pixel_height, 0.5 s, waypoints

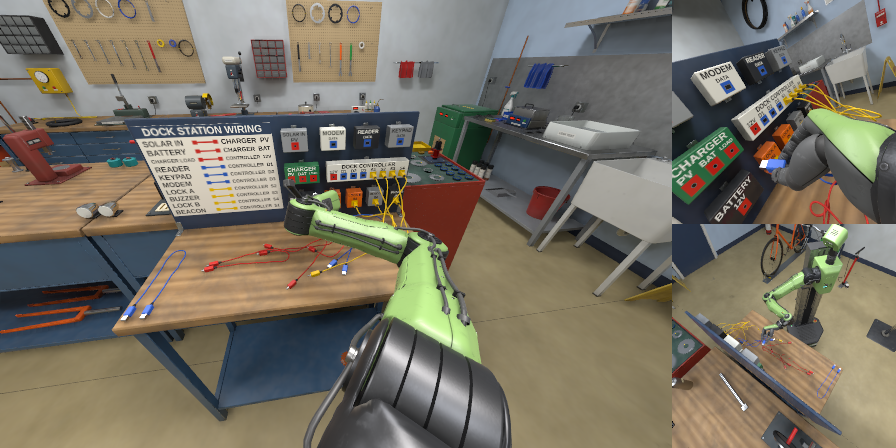R -55 357 635, -33 48 81, 91 -8 41, 4, tips 16 33 125, 16 58 126, 6 45 63, -10 43 55. Base. Head -60 36. Camera 556, 0 58 81, 100 0 0

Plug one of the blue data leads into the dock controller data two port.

R318198201501499500496t501514496i502485495m500500500r500500500 B500500500
